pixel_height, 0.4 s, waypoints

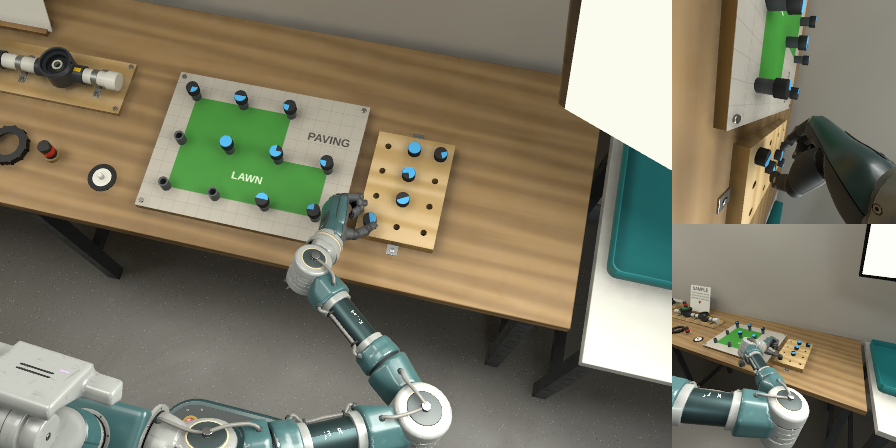R -29 1419 525, 75 59 29, -35 -1 94, 21, tips 15 22 124, 15 72 126, 6 44 74, -10 40 66, -22 40 60. Base. Camera 1489, -6 94 33, 100 6 0

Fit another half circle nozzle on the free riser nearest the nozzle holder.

R367218047500501500501t500502500i500499500m500500499r500500500l500500500 B500500500
